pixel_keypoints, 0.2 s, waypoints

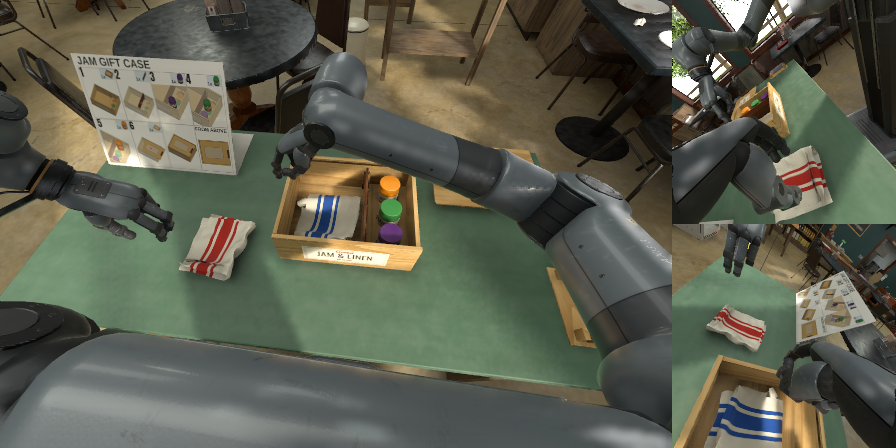R -66 -99 570, 14 60 79, -87 -30 39, 0, tips 35 77 95, 29 110 120, 6 40 65, -13 37 59. L -365 17 512, 0 53 85, -100 6 -4, 44, tips 17 -16 123, 26 -77 125, 6 -78 125, -13 -40 67. Base. Head 8 58. Camera 627, 0 -53 -85

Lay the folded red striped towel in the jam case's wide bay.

R429353491449426503441424497t500500500i500500500m500500500r500500501 L263453502291513501328510502t500500500i500500500m500500500r500500499 E500500
